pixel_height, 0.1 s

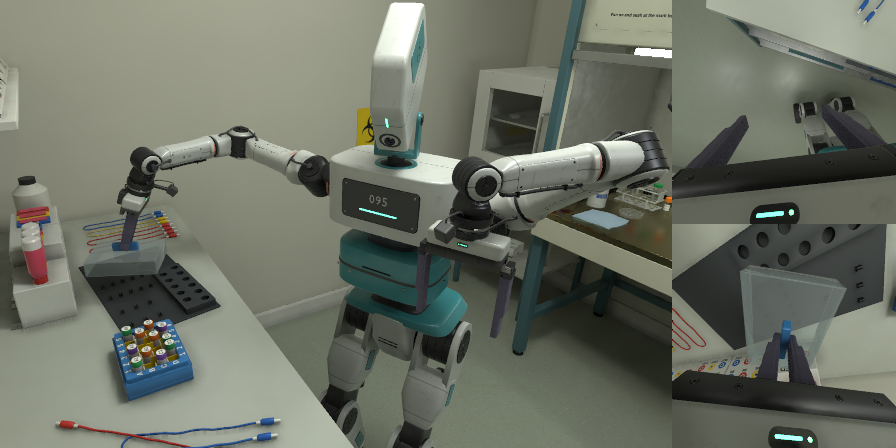R -584 619 1227, -34 94 -4, 11 0 -99, 14. L 227 501 729, 0 100 0, -83 0 56, 128. Base. Camera 781, 1 41 91, 100 -2 0

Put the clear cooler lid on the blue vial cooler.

R127250163499518500487 L456314280500500500500 B500500500
